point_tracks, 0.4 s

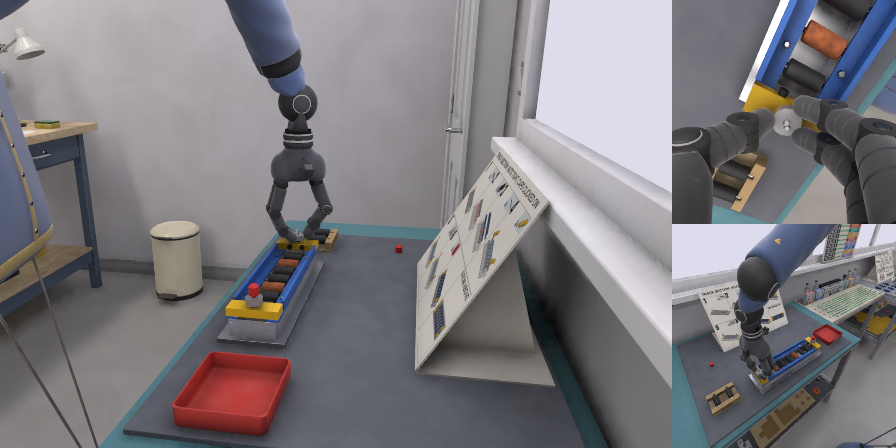R -78 14 1117, -1 95 30, -97 6 -25, 15, tips 0 -20 176, 15 17 178, -15 18 177. Base. Camera 442, 1 -95 -30
0: (297.5, 173.6, 1.081)
1: (306.1, 229.1, 1.121)
2: (289.8, 230.2, 1.113)
3: (0.000, -0.020, 0.176)
4: (0.015, 0.017, 0.178)
5: (-0.015, 0.018, 0.177)
base: (0.000, 0.000, 0.000)

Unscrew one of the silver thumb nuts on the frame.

0: (296.2, 173.5, 1.083)
1: (299.3, 228.1, 1.128)
2: (294.3, 230.6, 1.111)
3: (0.000, -0.009, 0.172)
4: (0.015, 0.010, 0.175)
5: (-0.015, 0.012, 0.175)
